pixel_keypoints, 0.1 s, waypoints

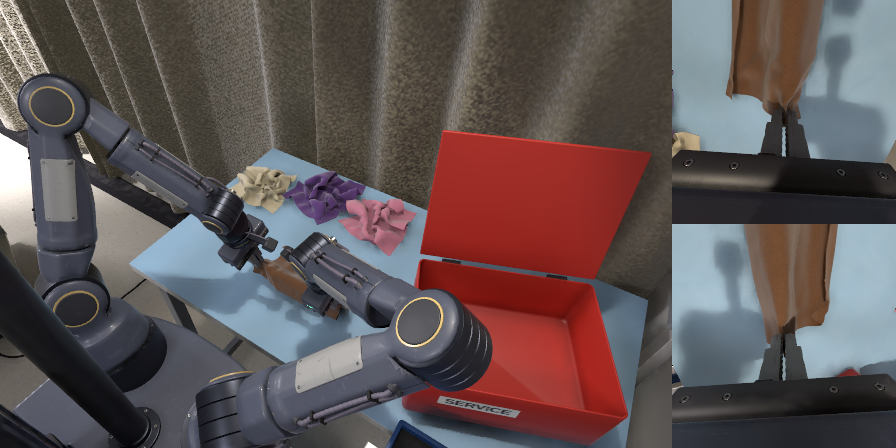R -5 170 938, 15 50 85, 51 -77 37, 3. L -188 87 1018, 15 50 85, -52 78 -36, 4. Base. Camera 868, 0 -70 -72

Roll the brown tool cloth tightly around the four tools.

R487586500494622501498612498 L403522499418560502422552499 B500500500
